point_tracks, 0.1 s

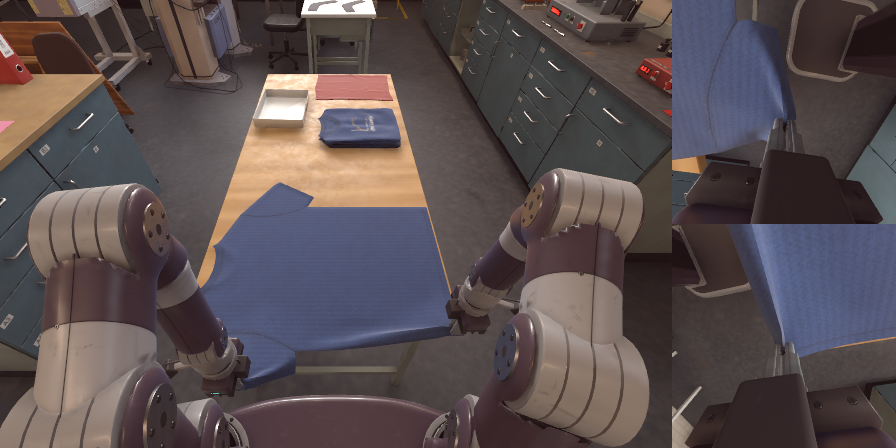R 292 251 751, 0 67 74, 0 -74 67, 5. L -214 336 665, 0 66 75, -1 75 -66, 5. Base. Head 0 48. Camera 1570, 0 -67 -74
0: (472.0, 302.8, 0.662)
1: (457.1, 331.6, 0.742)
2: (454.4, 321.6, 0.759)
10: (219.5, 361.2, 0.575)
11: (233.8, 386.1, 0.657)
12: (236.5, 373.2, 0.674)
base: (0.000, 0.000, 0.000)
head: (0.001, 0.838)

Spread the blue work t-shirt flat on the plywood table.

0: (472.3, 301.8, 0.661)
1: (457.5, 331.6, 0.740)
2: (454.6, 321.0, 0.758)
10: (218.4, 359.0, 0.569)
11: (232.9, 384.8, 0.650)
12: (235.7, 371.1, 0.668)
